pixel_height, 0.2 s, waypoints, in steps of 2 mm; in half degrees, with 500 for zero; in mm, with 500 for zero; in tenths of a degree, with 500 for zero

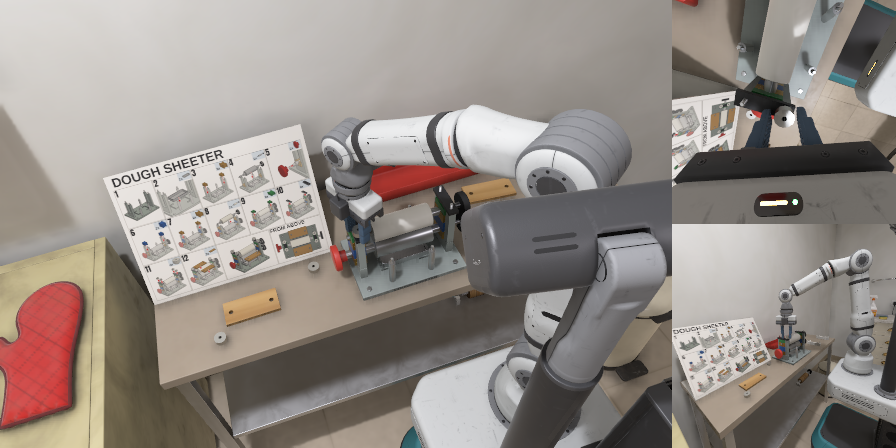R -38 773 650, 0 100 0, 63 0 -78, 33. Base. Camera 1697, -8 75 65, 99 10 0

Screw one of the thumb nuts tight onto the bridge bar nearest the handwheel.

R357230462500445500500
